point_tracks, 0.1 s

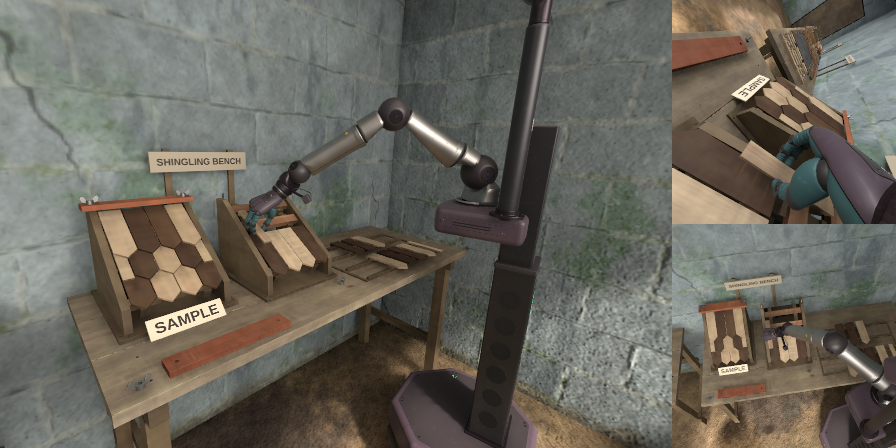R -262 16 1097, -33 79 52, -71 15 -69, 23, tips 14 29 124, 23 66 125, 6 66 125, -10 43 56, -22 42 51. Base. Camera 1264, 4 -97 -25
0: (265.6, 198.4, 1.034)
1: (263.2, 226.7, 1.111)
2: (252.1, 228.7, 1.082)
3: (0.014, 0.029, 0.124)
4: (0.023, 0.066, 0.125)
5: (0.006, 0.066, 0.125)
6: (-0.010, 0.043, 0.056)
7: (-0.022, 0.042, 0.051)
base: (0.000, 0.000, 0.000)

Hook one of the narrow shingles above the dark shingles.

0: (265.6, 199.4, 1.036)
1: (261.2, 227.9, 1.107)
2: (254.0, 229.2, 1.088)
3: (0.015, 0.044, 0.120)
4: (0.022, 0.059, 0.123)
5: (0.005, 0.058, 0.122)
6: (-0.010, 0.042, 0.056)
